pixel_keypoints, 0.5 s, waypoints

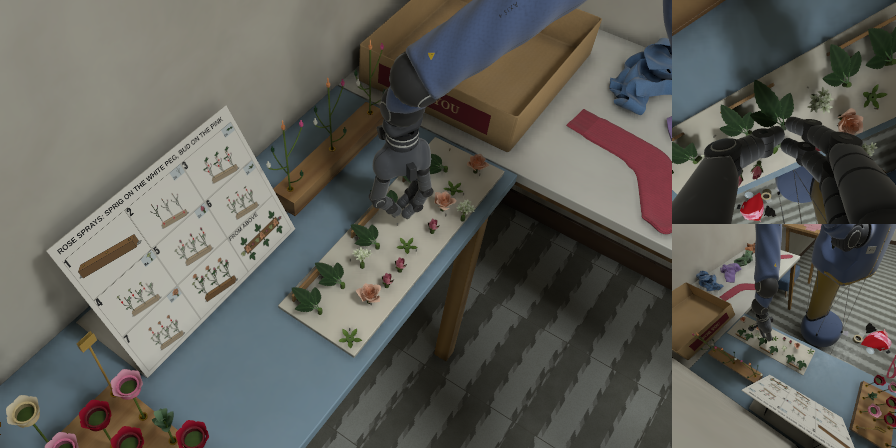R 128 -35 1434, 5 64 76, 93 -32 20, 0, tips 0 -11 176, 15 11 178, -15 6 177. Base. Camera 1183, 0 -62 -78

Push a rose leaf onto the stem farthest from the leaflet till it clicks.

R567363511559429513571430508t500503499i500496498m500501500 B500500500
